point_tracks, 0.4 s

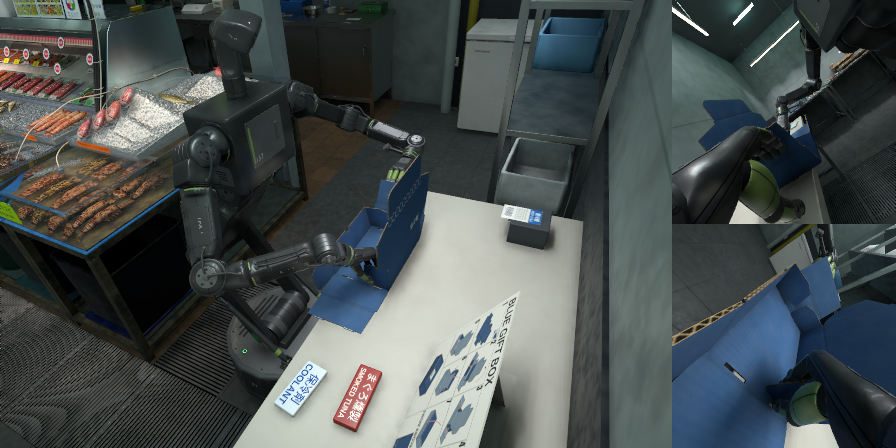R 107 158 1193, 46 80 39, 53 -60 60, 0, tips 15 36 125, 21 49 125, 4 50 124, -12 48 122, -28 49 109. L 197 -108 1434, -22 98 4, 41 5 91, 70, tips 15 -4 124, 21 -89 125, 4 -89 125, -13 -90 121, -28 -92 108. Base. Camera 870, -7 -80 -60
0: (353.5, 245.3, 1.147)
1: (370.3, 279.6, 1.187)
2: (373.5, 274.9, 1.199)
3: (0.015, 0.036, 0.125)
4: (0.021, 0.049, 0.125)
5: (0.004, 0.050, 0.124)
6: (-0.012, 0.048, 0.122)
7: (-0.028, 0.049, 0.109)
10: (398.9, 158.5, 1.429)
11: (394.7, 193.7, 1.475)
12: (387.5, 190.6, 1.392)
13: (0.015, -0.004, 0.124)
14: (0.021, -0.089, 0.125)
15: (0.004, -0.089, 0.125)
16: (-0.013, -0.090, 0.121)
17: (-0.028, -0.092, 0.108)
base: (0.000, 0.000, 0.000)

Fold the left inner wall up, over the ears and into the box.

0: (354.1, 248.8, 1.154)
1: (370.1, 283.1, 1.194)
2: (373.3, 278.5, 1.207)
3: (0.018, 0.059, 0.116)
4: (0.020, 0.040, 0.121)
5: (0.004, 0.049, 0.123)
6: (-0.012, 0.046, 0.121)
7: (-0.028, 0.049, 0.108)
10: (391.8, 159.9, 1.366)
11: (387.6, 196.6, 1.412)
12: (379.6, 193.5, 1.330)
15: (0.004, -0.090, 0.125)
16: (-0.013, -0.089, 0.122)
17: (-0.028, -0.091, 0.108)
